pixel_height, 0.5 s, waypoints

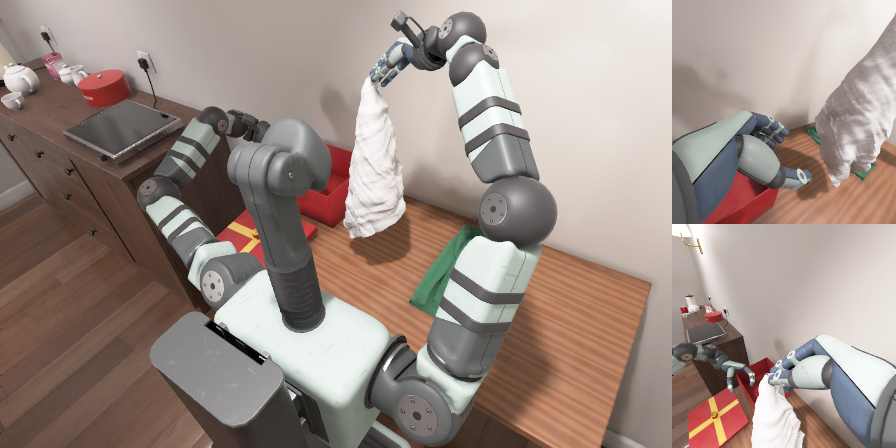R 37 357 797, -75 64 15, 16 -5 99, 0, tips 12 34 106, 18 44 106, 3 41 106, -10 38 103. L -146 609 922, 54 50 -68, -78 0 -62, 53, tips 13 -6 104, 18 -72 105, 4 -72 105, -10 -72 102. Base. Camera 863, -8 67 73, 99 11 0

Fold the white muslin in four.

R375076503507490492501t505537480i498479489m501488493r500501499 L305156254500500500499t500500500i500500500m500500500r500500499 B500500500
